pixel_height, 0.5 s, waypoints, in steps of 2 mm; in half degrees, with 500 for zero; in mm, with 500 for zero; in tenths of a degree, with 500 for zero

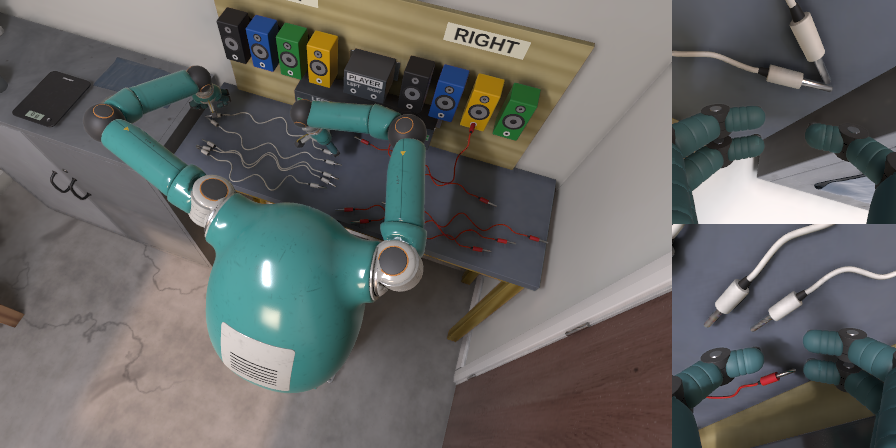R -8 1074 848, 32 91 27, -50 -7 86, 26, tips 0 -23 129, 12 21 131, -12 21 130. L -417 1076 1018, -12 90 43, -95 3 -32, 27, tips 0 23 130, 12 -21 131, -12 -21 130. Base. Camera 1978, 1 89 46, 100 -1 0

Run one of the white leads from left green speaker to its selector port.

R324145451500543513501t500500501i500500499m500501501 L214108451489424486499t500500500i500499500m500500500 B500500500
